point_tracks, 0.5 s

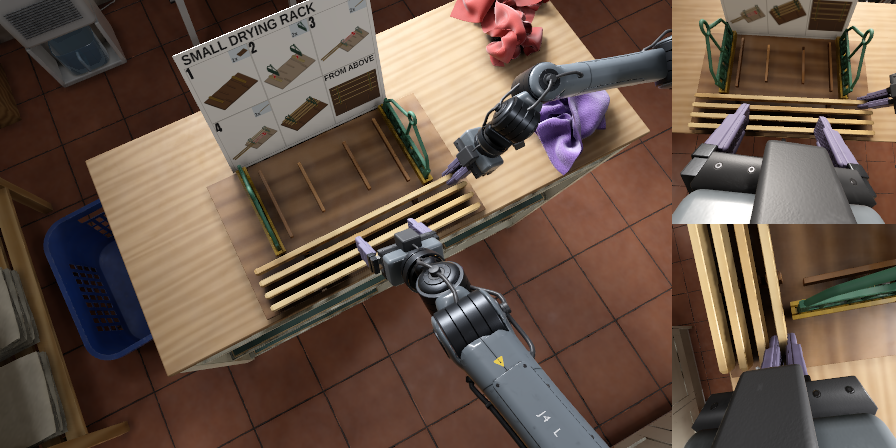R 266 -110 1027, -38 43 82, -45 -86 24, 11. L 94 23 814, -30 -36 89, 93 -32 19, 94. Base. Camera 1880, 0 -27 -96
0: (484.6, 145.3, 0.929)
1: (454.0, 180.8, 1.023)
2: (447.0, 169.6, 1.031)
10: (416.7, 264.0, 0.708)
11: (414.4, 225.4, 0.825)
12: (357.8, 245.5, 0.804)
base: (0.000, 0.000, 0.000)

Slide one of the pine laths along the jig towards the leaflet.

0: (516.8, 123.4, 0.891)
1: (479.7, 160.5, 0.985)
2: (474.8, 152.8, 0.990)
10: (416.9, 263.9, 0.708)
11: (414.6, 225.3, 0.825)
12: (357.9, 245.4, 0.804)
